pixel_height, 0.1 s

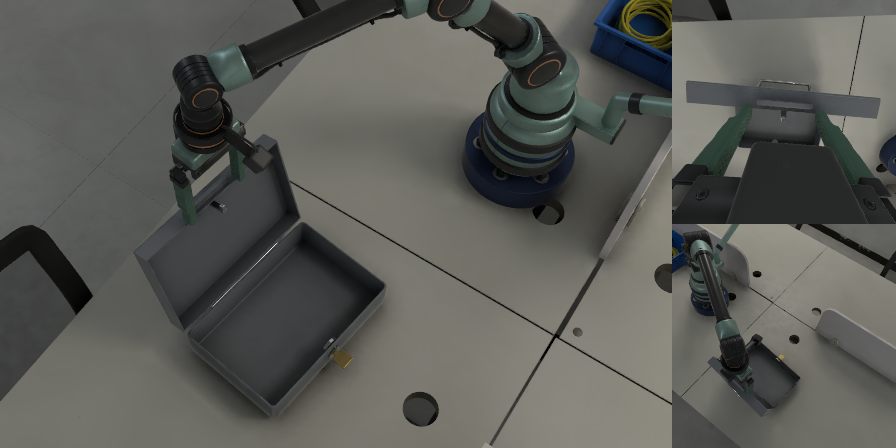R -127 1093 673, 0 100 0, 65 0 76, 80. Camera 1326, 3 87 50, 100 -3 0

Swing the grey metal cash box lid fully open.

R213192233500500500501
